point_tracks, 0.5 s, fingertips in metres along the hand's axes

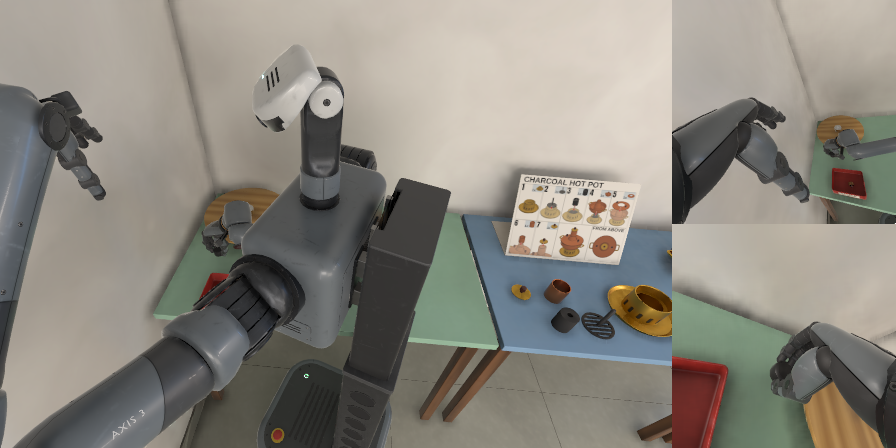R -392 87 1127, -5 73 68, -88 -36 31, 25, tips 17 26 123, 25 68 124, 6 68 124, -13 40 61. L -369 -92 509, 8 49 87, 46 76 -46, 96, tips 17 13 122, 29 -106 123, 6 -107 125, -18 -107 121. Base. Camera 1678, 5 -73 -68
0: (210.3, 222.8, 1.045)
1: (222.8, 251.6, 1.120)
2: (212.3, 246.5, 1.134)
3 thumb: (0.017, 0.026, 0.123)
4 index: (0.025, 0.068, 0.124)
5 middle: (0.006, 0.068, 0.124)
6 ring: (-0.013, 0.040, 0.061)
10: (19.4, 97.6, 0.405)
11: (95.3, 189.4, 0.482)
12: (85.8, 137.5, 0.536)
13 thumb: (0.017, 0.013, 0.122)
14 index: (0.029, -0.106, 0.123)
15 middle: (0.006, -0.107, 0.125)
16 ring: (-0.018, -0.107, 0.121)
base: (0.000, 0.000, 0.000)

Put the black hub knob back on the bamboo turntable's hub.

0: (215.9, 200.2, 1.052)
1: (227.1, 228.7, 1.132)
2: (218.7, 227.0, 1.136)
3 thumb: (0.019, 0.044, 0.118)
4 index: (0.024, 0.058, 0.122)
5 middle: (0.006, 0.058, 0.121)
6 ring: (-0.013, 0.041, 0.057)
10: (19.4, 97.5, 0.405)
11: (95.3, 189.3, 0.482)
12: (85.8, 137.4, 0.536)
